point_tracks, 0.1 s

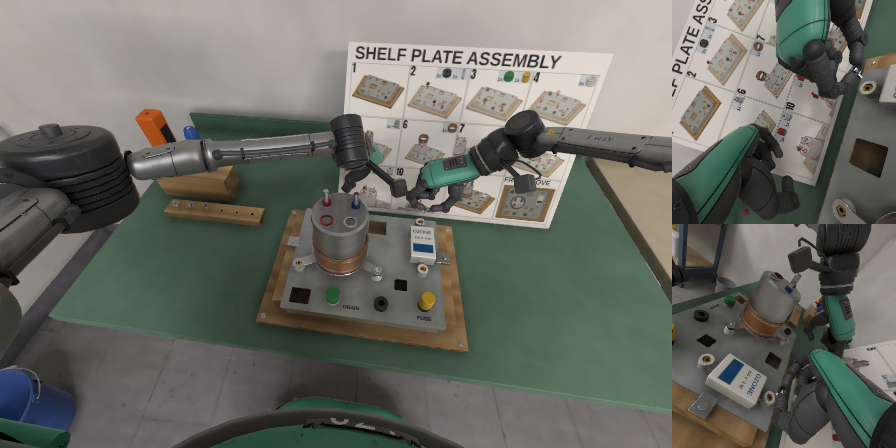R 191 -30 608, -11 64 76, -98 -18 0, 4, tips 18 33 107, 18 59 108, 6 44 66, -10 41 59, -22 41 53. L 45 -96 642, -26 42 87, -62 62 -48, 16, tips 17 -25 106, 17 -69 107, 6 -43 74, -10 -40 66, -22 -39 60. Base. Head 8 48. Camera 558, -1 -62 -78
0: (447.3, 164.3, 0.517)
1: (429.6, 210.2, 0.608)
2: (418.6, 208.2, 0.608)
3: (0.018, 0.033, 0.107)
4: (0.018, 0.059, 0.108)
5: (0.006, 0.044, 0.066)
6: (-0.010, 0.041, 0.059)
7: (-0.022, 0.041, 0.053)
10: (375.0, 146.0, 0.537)
11: (350.1, 185.1, 0.633)
12: (359.4, 176.4, 0.650)
13: (0.017, -0.025, 0.106)
14: (0.017, -0.069, 0.107)
15: (0.006, -0.043, 0.074)
16: (-0.010, -0.040, 0.066)
17: (-0.022, -0.039, 0.060)
base: (0.000, 0.000, 0.000)
head: (0.142, 0.839)

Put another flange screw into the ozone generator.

0: (443.8, 168.0, 0.525)
1: (425.9, 213.0, 0.615)
2: (416.8, 211.3, 0.615)
3: (0.017, 0.036, 0.104)
4: (0.019, 0.054, 0.106)
6: (-0.011, 0.041, 0.059)
7: (-0.021, 0.041, 0.053)
10: (375.2, 146.1, 0.537)
11: (350.2, 185.2, 0.633)
12: (359.6, 176.5, 0.650)
14: (0.017, -0.068, 0.107)
17: (-0.021, -0.039, 0.060)
